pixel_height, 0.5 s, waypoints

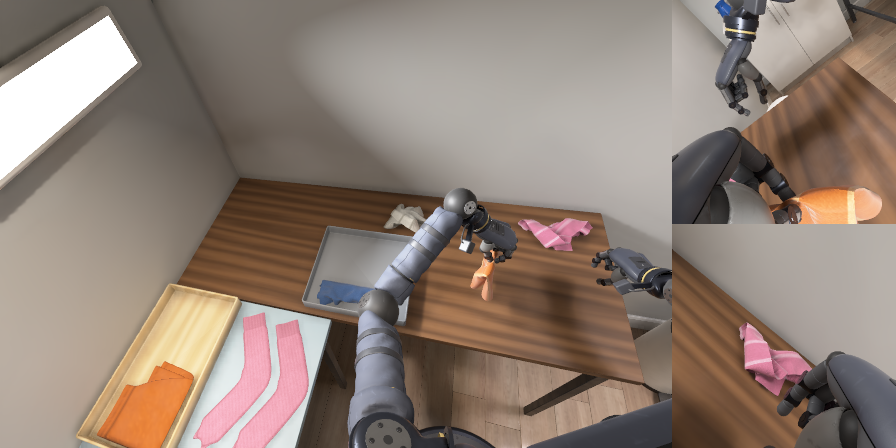R 586 859 438, -9 97 21, 6 -21 98, 17, tips 15 25 124, 15 69 126, 7 44 75, -10 40 66, -22 39 60. L 313 797 464, 5 100 -1, -97 5 24, 0, tips 16 -40 123, 17 -55 124, 7 -45 62, -10 -43 56, -22 -41 51. Base. Camera 972, -11 78 61, 99 14 0

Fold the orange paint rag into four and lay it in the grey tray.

R598271113500500500501t500500500i500500500m500500500r500500500l500500499 Lt503474488i505525487m500500500r500500500l501500500 B500500500
